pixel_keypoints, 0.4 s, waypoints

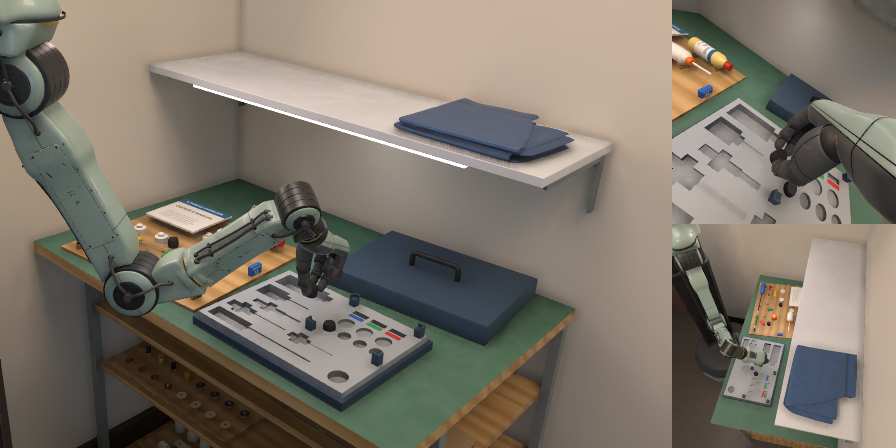R -48 124 1510, -15 87 46, 57 -31 76, 17, tips 20 38 148, 31 75 150, 8 74 150, -14 52 68. Base. Camera 1625, 6 -91 -40

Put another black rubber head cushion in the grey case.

R518548461503628468511622460t500510498i499495498m500495498r500500500 B500500500
